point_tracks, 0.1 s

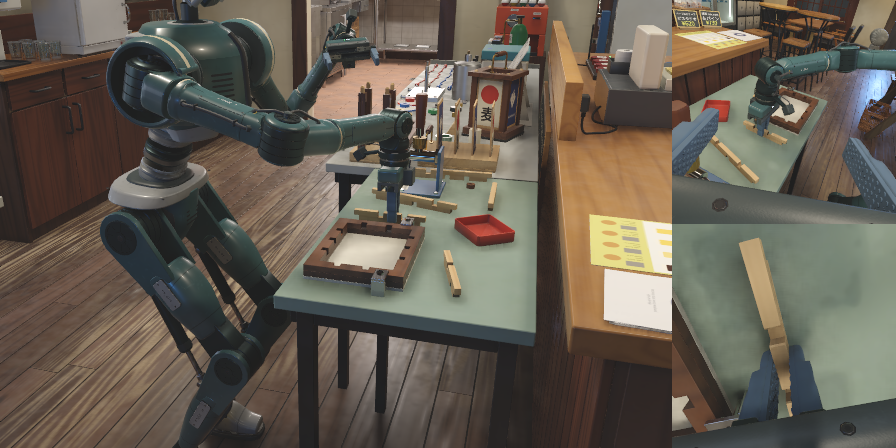R 128 -19 1476, 1 93 36, 31 -34 89, 11. L 44 -411 1679, 13 55 -82, -99 11 -7, 110. Base. Camera 552, 0 -93 -37
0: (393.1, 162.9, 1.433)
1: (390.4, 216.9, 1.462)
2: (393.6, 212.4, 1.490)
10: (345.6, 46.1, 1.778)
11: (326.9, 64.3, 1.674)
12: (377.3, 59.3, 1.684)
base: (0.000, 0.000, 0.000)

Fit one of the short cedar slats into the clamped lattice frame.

0: (393.5, 152.6, 1.425)
1: (391.3, 206.5, 1.458)
2: (393.5, 203.6, 1.476)
10: (345.6, 46.1, 1.778)
11: (326.9, 64.2, 1.674)
12: (377.3, 59.3, 1.684)
